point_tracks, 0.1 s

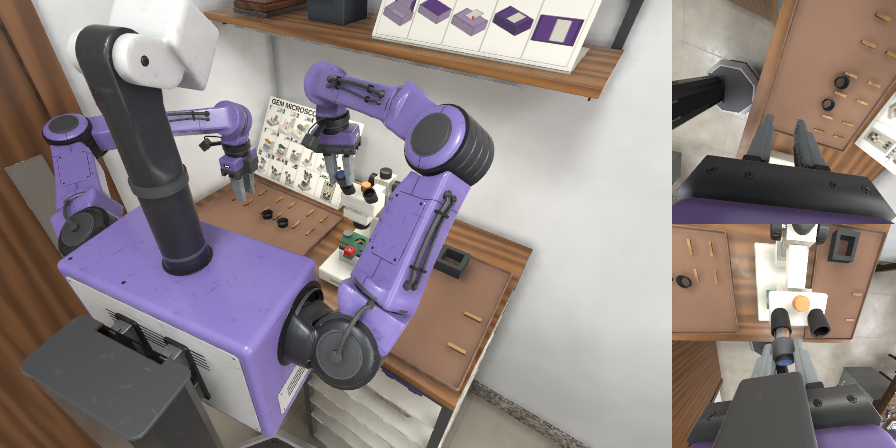R 14 -106 861, 14 78 61, 93 12 -36, 28. L -246 -86 1024, 0 77 64, 43 -57 70, 30. Base. Camera 812, 0 -77 -64
0: (333.5, 127.4, 0.788)
1: (331.3, 175.8, 0.870)
2: (351.1, 177.3, 0.852)
10: (236.8, 151.9, 0.948)
11: (249.4, 186.8, 1.042)
12: (238.5, 196.2, 1.007)
base: (0.000, 0.000, 0.000)

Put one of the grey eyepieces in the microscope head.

0: (334.6, 129.5, 0.794)
1: (338.0, 177.8, 0.871)
2: (346.1, 178.4, 0.864)
10: (236.8, 152.0, 0.948)
11: (249.4, 186.8, 1.042)
12: (238.5, 196.3, 1.007)
